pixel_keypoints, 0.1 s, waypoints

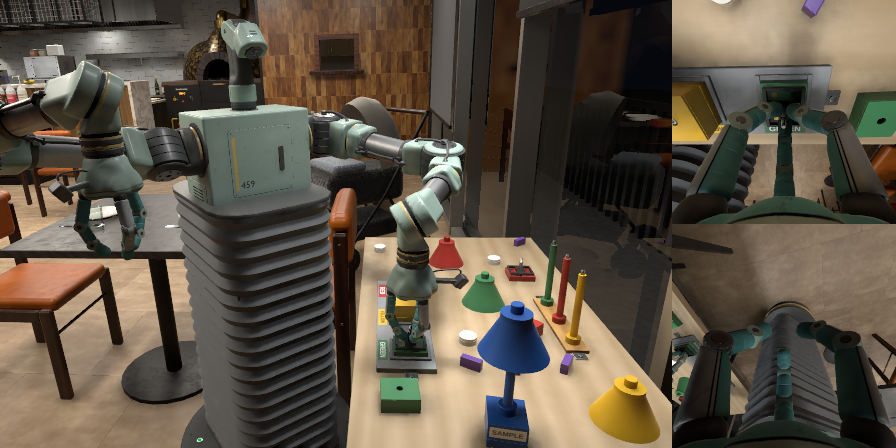R -345 37 768, 3 95 32, -67 -22 71, 33, tips 0 -25 147, 21 13 147, -21 12 147. L 146 213 936, 3 94 34, 40 30 -87, 7, tips 0 12 147, 10 -4 148, -11 -5 148. Base. Camera 559, -3 -95 -32

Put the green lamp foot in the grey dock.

R274424502292540498280527502t500499500i500500500m500500500 L576557493579646491569635496t500502500i502499500m499499500
